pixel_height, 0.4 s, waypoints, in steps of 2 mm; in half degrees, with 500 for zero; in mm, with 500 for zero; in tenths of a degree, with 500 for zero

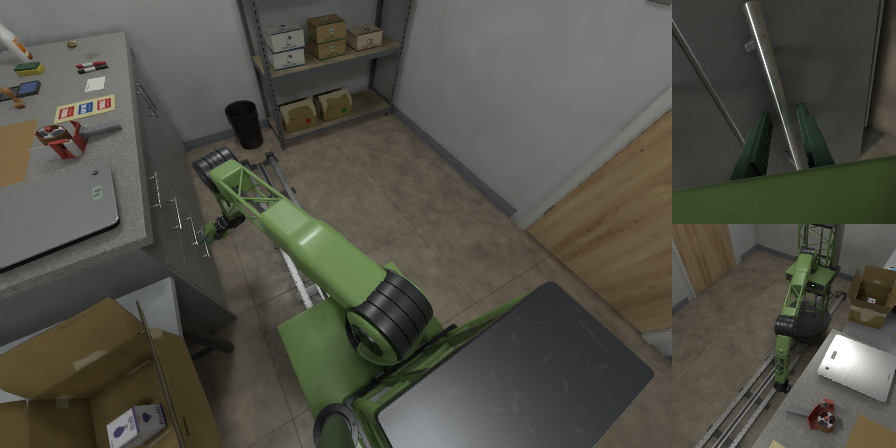R -703 1129 630, -76 50 -40, 44 86 24, 32. Base. Camera 1508, 0 83 56, 100 0 0

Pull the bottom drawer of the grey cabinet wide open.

R201243189500500500468 B500500500
